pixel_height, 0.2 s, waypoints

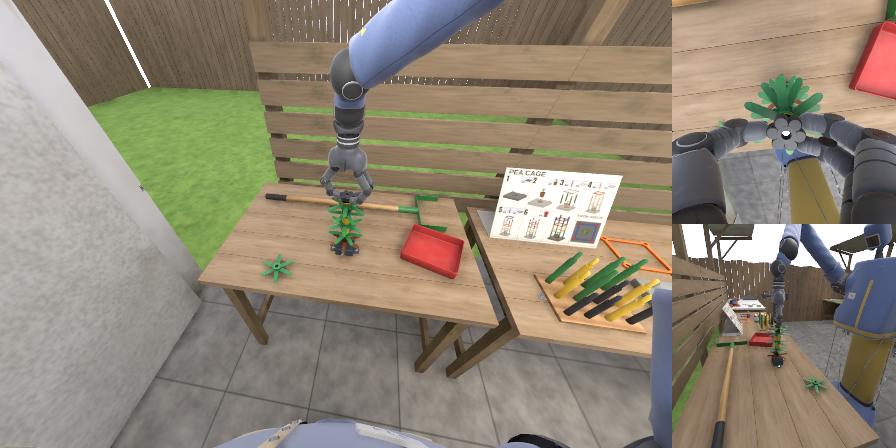R 32 434 581, 0 100 -1, 94 0 -34, 32, tips 0 -29 160, 15 26 160, -15 25 160. Base. Head 1 43. Camera 689, 0 69 73, 100 0 0

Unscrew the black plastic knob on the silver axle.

R345197256500449500485t500515493i500489495m500490496 B500500500 E499500
